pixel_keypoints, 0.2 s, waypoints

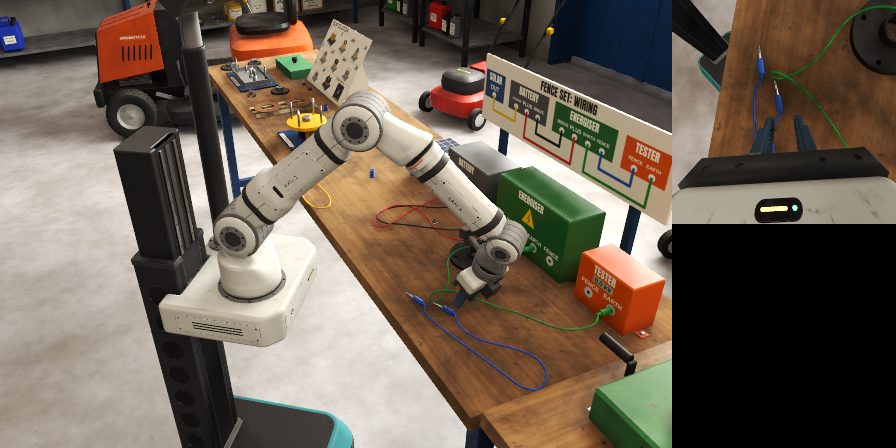R 290 170 1393, -21 60 77, 81 -34 48, 28. Base. Camera 1801, -5 -85 -53

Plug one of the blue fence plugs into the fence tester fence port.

R647568501619618501634605501 B500500500
